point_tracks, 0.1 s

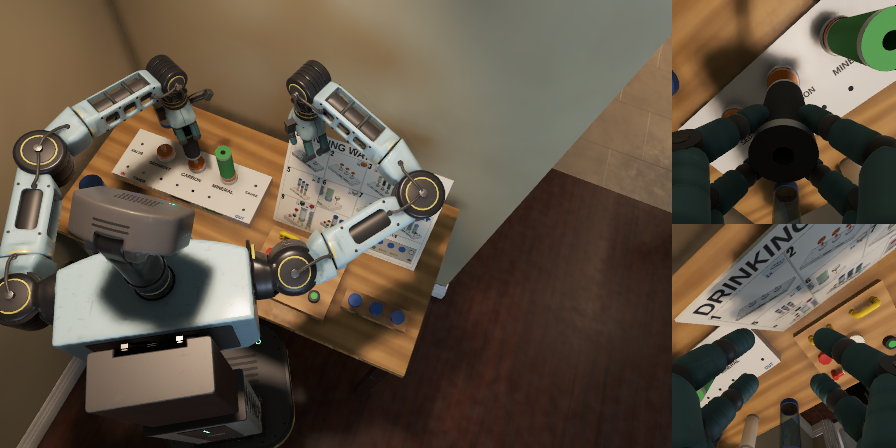R -68 -183 1193, -7 41 91, 52 79 -32, 38, tips 19 -27 131, 19 28 131, -19 27 131, -19 -27 131. L -385 -232 1312, -7 42 91, 49 81 -33, 18, tips 19 17 130, 19 -18 130, -19 -15 130, -19 14 130. Base. Camera 1322, 8 -41 -91
0: (306.9, 113.5, 1.084)
1: (299.5, 135.4, 1.202)
2: (312.1, 154.0, 1.184)
3: (0.019, -0.027, 0.131)
4: (0.019, 0.028, 0.131)
5: (-0.019, 0.027, 0.131)
6: (-0.019, -0.027, 0.131)
10: (175.6, 103.5, 1.203)
11: (188.3, 138.4, 1.305)
12: (182.4, 127.3, 1.318)
13: (0.019, 0.017, 0.130)
14: (0.019, -0.018, 0.130)
15: (-0.019, -0.015, 0.130)
16: (-0.019, 0.014, 0.130)
base: (0.000, 0.000, 0.000)

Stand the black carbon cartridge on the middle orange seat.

0: (306.9, 113.5, 1.084)
1: (299.5, 135.5, 1.202)
2: (312.1, 153.9, 1.184)
3: (0.018, -0.027, 0.131)
4: (0.019, 0.027, 0.131)
5: (-0.019, 0.028, 0.131)
10: (176.1, 104.2, 1.206)
11: (187.5, 136.8, 1.310)
12: (184.0, 130.0, 1.318)
13: (0.018, 0.004, 0.125)
14: (0.019, 0.005, 0.121)
15: (-0.019, 0.007, 0.120)
16: (-0.019, -0.007, 0.120)
base: (0.000, 0.000, 0.001)
